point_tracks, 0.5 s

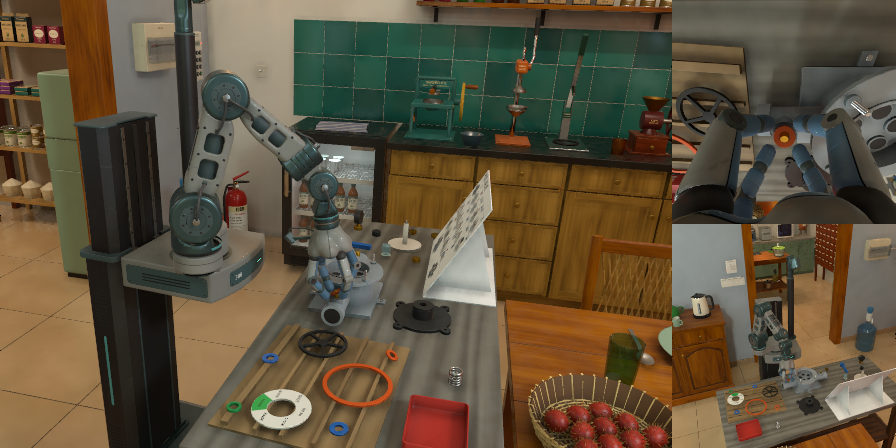R 0 156 1392, 13 95 30, 85 -26 46, 40, tips 0 -30 158, 30 0 158, 0 30 158, -30 0 157. Base. Camera 705, 3 -94 -34
0: (328.5, 240.9, 1.356)
1: (324.2, 291.6, 1.378)
2: (345.6, 283.8, 1.405)
3: (0.000, -0.030, 0.158)
4: (0.030, 0.000, 0.158)
5: (0.000, 0.030, 0.158)
6: (-0.030, 0.000, 0.157)
base: (0.000, 0.000, 0.000)

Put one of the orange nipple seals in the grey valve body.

0: (315.5, 242.8, 1.366)
1: (323.8, 293.5, 1.380)
2: (344.1, 281.7, 1.405)
